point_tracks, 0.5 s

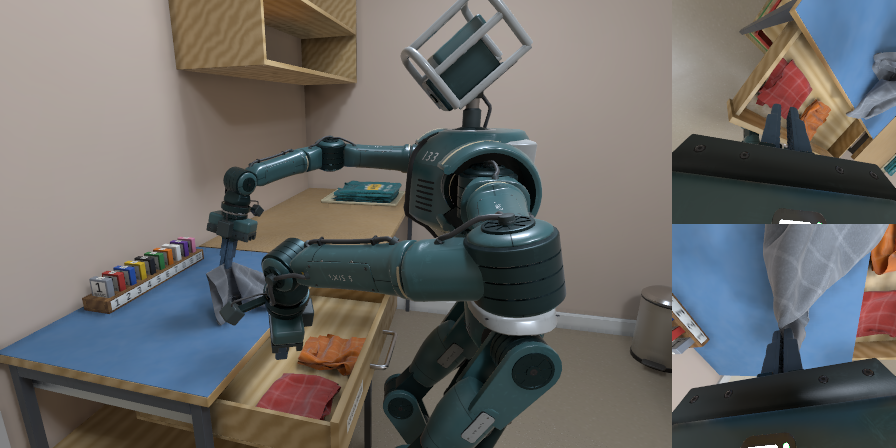R -274 97 1027, -22 95 20, 94 26 -23, 2. L -96 216 717, -14 76 63, -20 -65 73, 10. Base. Camera 1303, -2 -96 -27
0: (233.1, 215.7, 1.003)
1: (221.1, 260.6, 1.030)
2: (229.0, 263.1, 1.025)
10: (284.3, 303.2, 0.641)
11: (279.2, 339.8, 0.728)
12: (280.9, 354.8, 0.706)
base: (0.000, 0.000, 0.000)

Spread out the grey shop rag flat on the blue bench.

0: (226.0, 246.6, 1.006)
1: (207.2, 289.2, 1.025)
2: (215.5, 293.1, 1.020)
10: (284.4, 303.1, 0.641)
11: (279.2, 339.7, 0.728)
12: (281.0, 354.7, 0.706)
